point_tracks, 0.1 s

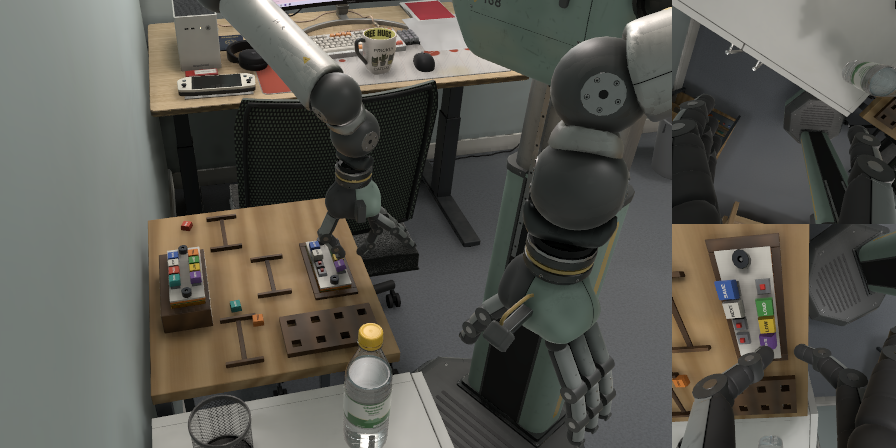R 26 44 1178, -1 80 61, 97 -13 19, 20, tips 0 -19 145, 23 100 131, 0 18 147, -23 102 129. L 196 152 688, -1 80 60, -65 -46 60, 126, tips 0 76 145, 23 -74 147, 0 -74 147, -23 -74 147. Camera 1629, 1 -80 -60
0: (351.9, 191.8, 1.105)
1: (339.1, 249.7, 1.174)
2: (361.0, 246.6, 1.181)
3: (0.000, -0.019, 0.145)
4: (0.023, 0.100, 0.131)
5: (0.000, 0.018, 0.147)
6: (-0.023, 0.102, 0.129)
10: (549.5, 284.8, 0.616)
11: (470.9, 331.9, 0.732)
12: (589.0, 416.7, 0.645)
13: (0.000, 0.076, 0.145)
14: (0.023, -0.074, 0.147)
15: (0.000, -0.074, 0.147)
16: (-0.023, -0.074, 0.147)

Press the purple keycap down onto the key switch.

0: (351.9, 191.6, 1.105)
1: (339.2, 249.5, 1.174)
2: (361.1, 246.4, 1.182)
4: (0.023, 0.103, 0.129)
6: (-0.023, 0.102, 0.130)
10: (549.5, 284.9, 0.616)
11: (470.9, 332.0, 0.732)
12: (589.0, 416.8, 0.644)
